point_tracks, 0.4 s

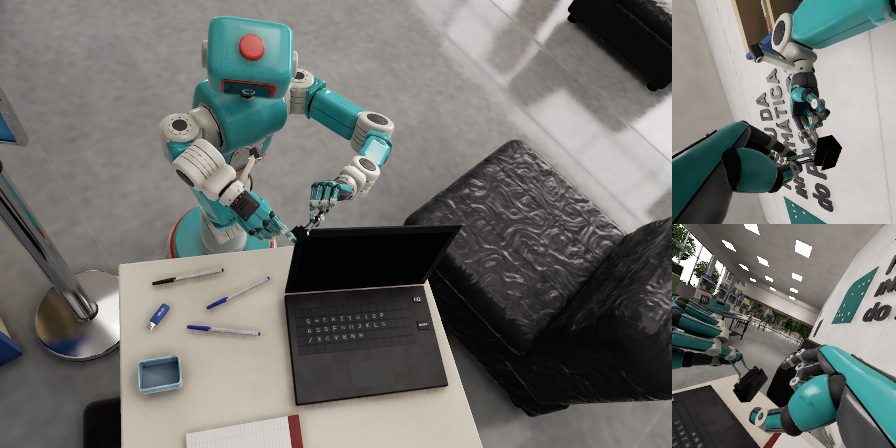R -81 9 753, 57 50 65, 48 44 -76, 31, tips 10 3 82, 10 59 83, 4 29 49, -6 27 43, -14 25 39. L -34 -8 772, -26 86 -45, 42 52 74, 0, tips 9 -25 82, 11 -35 83, 4 -29 45, -6 -27 40, -14 -27 37. Camera 994, 21 -48 -85
0: (229.6, 187.0, 0.675)
1: (277.5, 221.9, 0.772)
2: (290.4, 236.3, 0.733)
3: (0.010, 0.003, 0.082)
4: (0.010, 0.059, 0.083)
5: (0.004, 0.029, 0.049)
6: (-0.006, 0.027, 0.043)
7: (-0.014, 0.025, 0.039)
10: (333.1, 159.2, 0.826)
11: (316.7, 221.3, 0.780)
12: (311.0, 214.8, 0.765)
13: (0.009, -0.025, 0.082)
14: (0.011, -0.035, 0.083)
15: (0.004, -0.029, 0.045)
16: (-0.006, -0.027, 0.040)
17: (-0.014, -0.027, 0.037)

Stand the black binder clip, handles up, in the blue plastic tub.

0: (193.6, 219.3, 0.678)
1: (243.6, 247.0, 0.780)
2: (253.7, 265.6, 0.744)
5: (0.004, 0.029, 0.048)
10: (330.8, 155.5, 0.826)
11: (312.1, 218.5, 0.787)
12: (305.4, 212.3, 0.772)
13: (0.011, -0.030, 0.081)
14: (0.011, -0.031, 0.081)
15: (0.004, -0.029, 0.046)
17: (-0.013, -0.027, 0.037)
